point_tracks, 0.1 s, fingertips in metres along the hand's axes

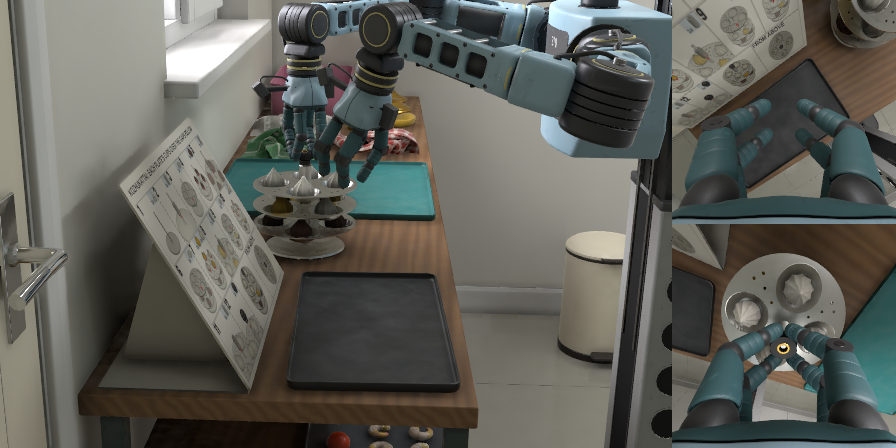R -55 -127 1695, -1 96 30, -35 -28 89, 1, tips 19 -8 130, 19 9 130, -19 10 130, -19 -10 131. L 12 -77 1394, -28 83 48, 61 -23 76, 26, tips 19 21 131, 19 -21 131, -19 -21 131, -19 21 131. Base. Camera 564, 1 -95 -30
0: (303.4, 81.8, 1.660)
1: (305.6, 151.6, 1.686)
2: (301.7, 149.0, 1.705)
3 thumb: (0.019, -0.008, 0.130)
4 index: (0.019, 0.009, 0.130)
5 middle: (-0.019, 0.010, 0.130)
6 ring: (-0.019, -0.010, 0.131)
10: (368.2, 94.5, 1.337)
11: (353.1, 166.2, 1.412)
12: (333.8, 172.2, 1.377)
13 thumb: (0.019, 0.021, 0.131)
14 index: (0.019, -0.021, 0.131)
15 middle: (-0.019, -0.021, 0.131)
16 ring: (-0.019, 0.021, 0.131)
base: (0.000, 0.000, 0.000)

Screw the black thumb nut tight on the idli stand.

0: (303.0, 82.1, 1.660)
1: (300.8, 152.2, 1.684)
2: (305.4, 149.0, 1.708)
3 thumb: (0.018, -0.012, 0.131)
4 index: (0.019, 0.013, 0.131)
5 middle: (-0.019, 0.012, 0.131)
6 ring: (-0.019, -0.013, 0.131)
10: (367.7, 94.6, 1.337)
11: (352.7, 166.3, 1.412)
12: (333.4, 172.3, 1.377)
